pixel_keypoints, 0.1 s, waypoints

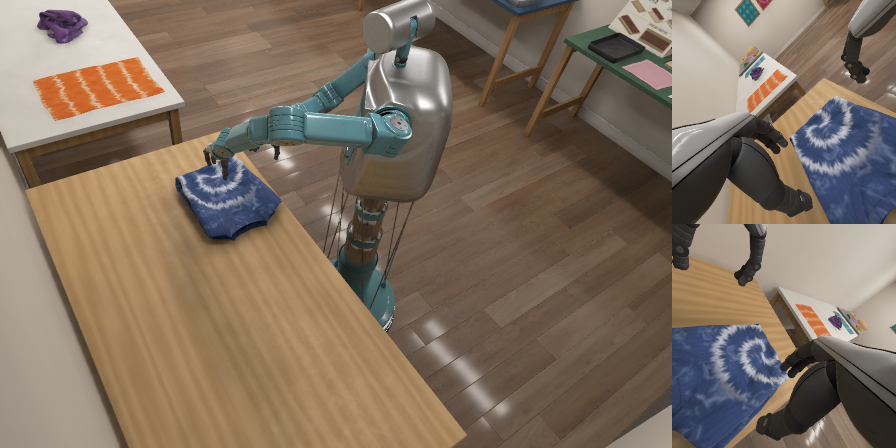R -251 -257 1827, -12 66 74, -88 -41 22, 69, tips 15 5 124, 21 89 125, 4 89 125. L -393 -184 1707, -12 66 74, 60 64 -47, 70, tips 15 -4 124, 21 -89 126, 4 -89 126. Base. Camera 1504, 12 -66 -75

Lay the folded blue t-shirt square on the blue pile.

R430352501441400500418384502t500500500i500500500m500500500 L381375501388426502377406499t500500500i500500500m500500500 B454537501
